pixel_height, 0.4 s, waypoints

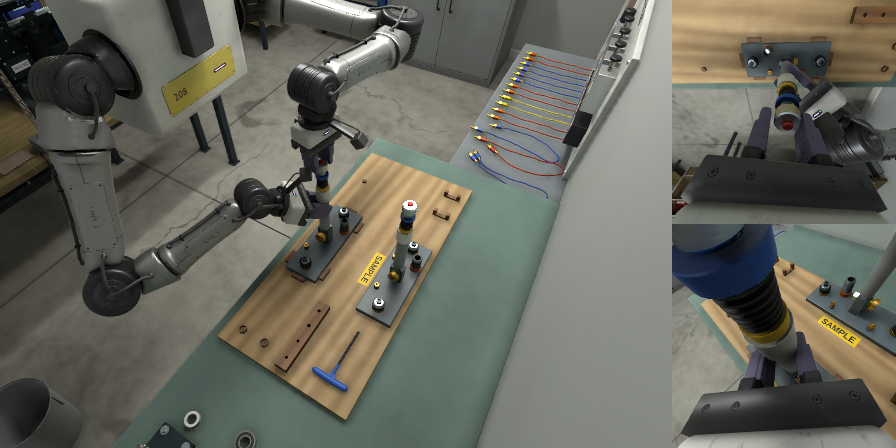R -41 710 643, 83 47 29, 33 -2 -94, 26. L -46 577 656, 0 100 -1, -68 0 -74, 32. Base. Camera 865, -1 77 64, 100 1 0

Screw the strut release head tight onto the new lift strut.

R321206155503500501488 L321164288501500500503 B500500500
